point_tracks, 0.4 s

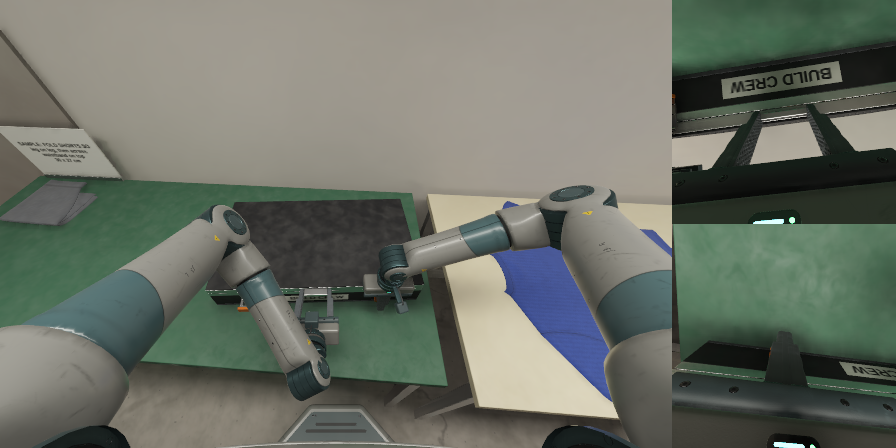R 139 255 800, 0 64 77, -100 2 -2, 0. L -60 208 755, -2 -38 92, -100 2 -1, 70. Base. Head 0 49. Camera 808, 0 -66 -75
0: (385.3, 287.7, 0.707)
1: (382.6, 304.5, 0.800)
2: (376.2, 304.7, 0.800)
10: (312.1, 323.6, 0.644)
11: (299.4, 293.7, 0.754)
12: (329.8, 293.0, 0.756)
base: (0.000, 0.000, 0.000)
head: (0.000, 0.849)

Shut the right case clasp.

0: (387.2, 295.4, 0.686)
1: (386.3, 311.0, 0.780)
2: (375.2, 311.2, 0.779)
10: (311.8, 323.3, 0.645)
11: (300.5, 293.2, 0.755)
12: (328.6, 292.8, 0.756)
base: (0.001, 0.000, 0.001)
